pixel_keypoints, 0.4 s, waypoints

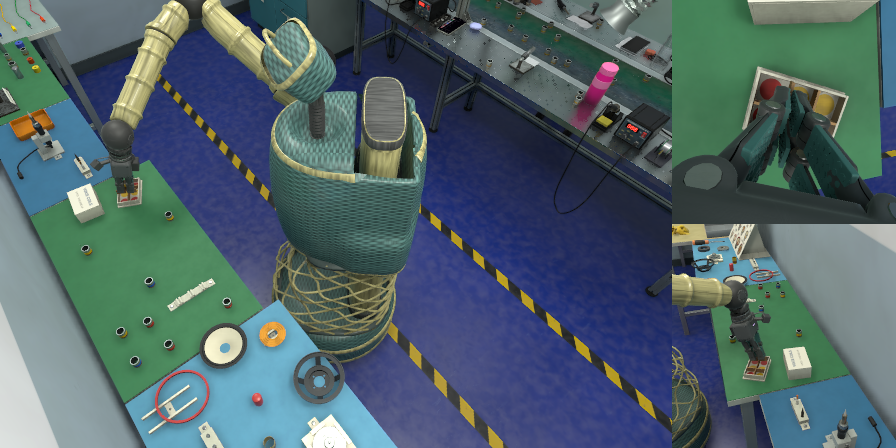R -696 -122 1478, -26 60 76, -22 -80 56, 2. Camera 1987, 1 -59 -81

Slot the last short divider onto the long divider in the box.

R288407503291447504291443500
